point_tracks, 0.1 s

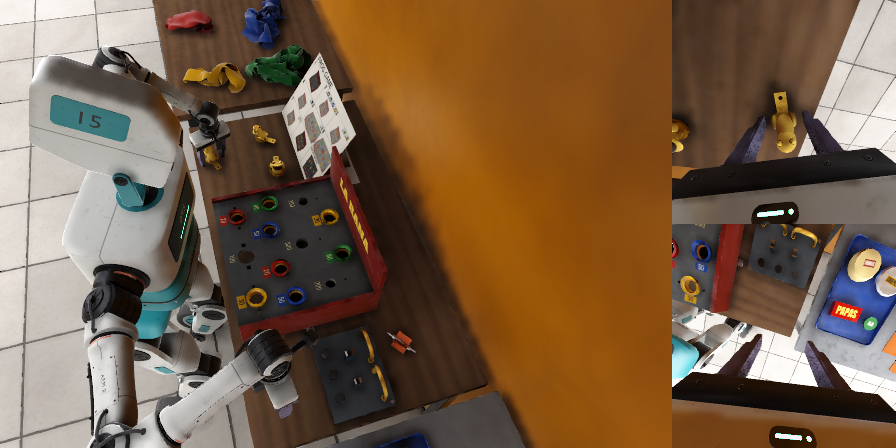R -127 359 1042, -6 55 83, 47 75 -47, 80. L -450 -239 1783, -17 43 89, -78 49 -39, 68. Base. Camera 1400, 6 -56 -83
0: (272.7, 375.1, 0.942)
1: (265.8, 370.7, 1.065)
2: (285.0, 413.7, 1.019)
10: (209.4, 138.0, 1.676)
11: (200.4, 162.5, 1.766)
12: (221.8, 152.0, 1.800)
base: (0.000, 0.000, 0.000)

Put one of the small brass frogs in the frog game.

0: (272.7, 375.2, 0.942)
1: (265.7, 370.7, 1.065)
2: (285.0, 413.7, 1.018)
10: (209.2, 137.9, 1.676)
11: (205.0, 160.1, 1.773)
12: (217.1, 154.1, 1.793)
